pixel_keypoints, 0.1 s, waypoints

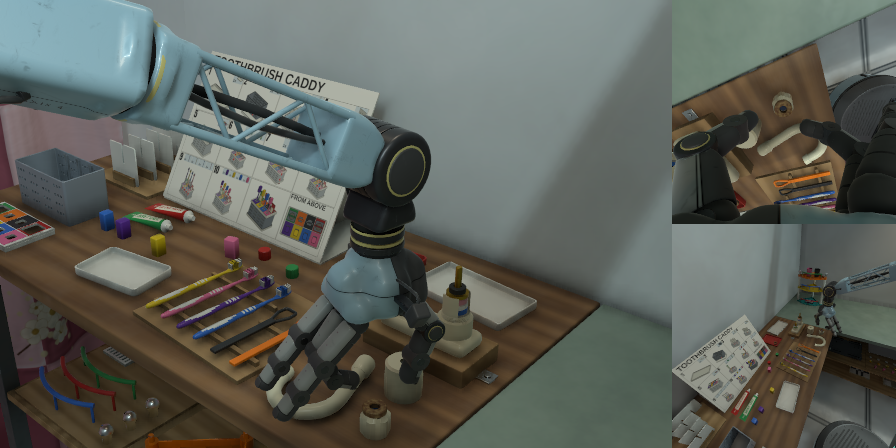R 45 183 1010, 0 90 43, -92 17 -36, 54, tips 0 -47 174, 30 124 157, 0 30 160, -30 125 157. Camera 683, 0 -90 -44

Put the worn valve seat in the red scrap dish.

R540597501560719498513737503t500511484i500500500m500496499r500500500
